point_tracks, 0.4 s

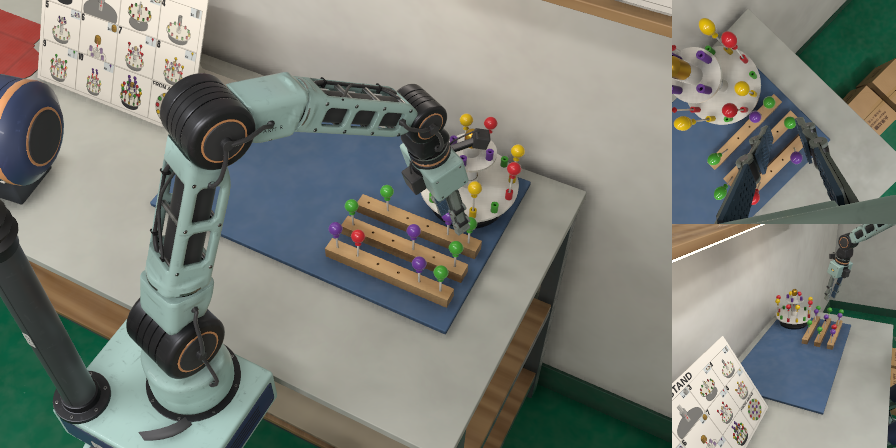R 196 -17 1578, 28 51 81, 49 65 -58, 39. Base. Camera 1421, -6 -62 -78
0: (437.2, 173.8, 1.481)
1: (441.2, 201.9, 1.595)
2: (460.8, 224.2, 1.561)
base: (0.000, 0.000, 0.000)

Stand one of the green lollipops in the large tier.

0: (428.7, 195.9, 1.492)
1: (434.5, 220.9, 1.607)
2: (458.0, 240.0, 1.574)
